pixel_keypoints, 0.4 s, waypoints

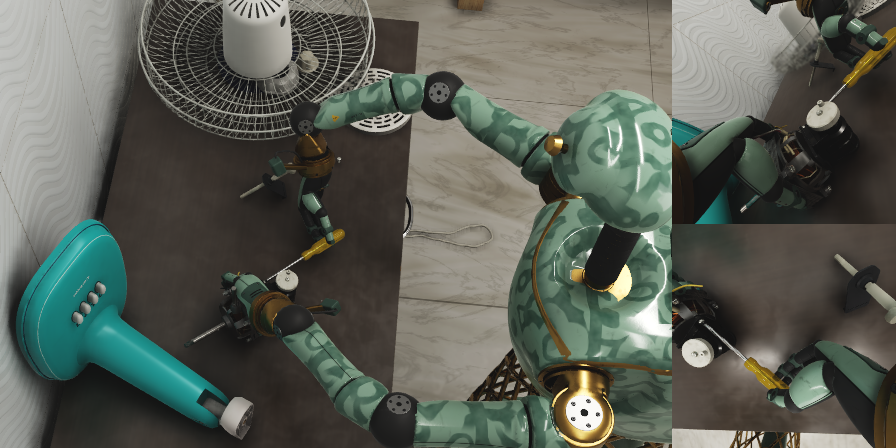R -15 25 1798, 39 92 -8, -30 21 93, 10, tips 13 27 104, 18 49 106, 4 49 105. L -134 128 1735, -15 39 91, 60 76 -23, 71, tips 4 1 103, 18 -84 106, 3 -81 105. Camera 1615, 3 -50 -86

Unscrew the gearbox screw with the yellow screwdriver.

R462419492491522502486523497t504518494i499487495m500495498 L421583502429650504401593502t511452490i499531502m500517499
